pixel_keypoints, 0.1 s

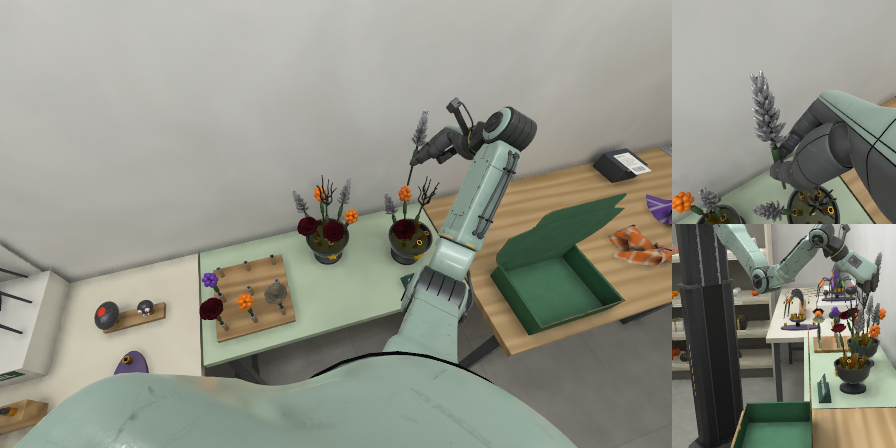R 214 -173 821, -65 36 67, 43 -55 71, 0, tips 19 42 149, 21 68 151, 8 53 78, -14 50 70. Base. Head 33 53. Camera 936, 0 -60 -80

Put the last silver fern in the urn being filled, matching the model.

R631377544589412542591407541t501509498i501491497m500500500r500500501 B500500500
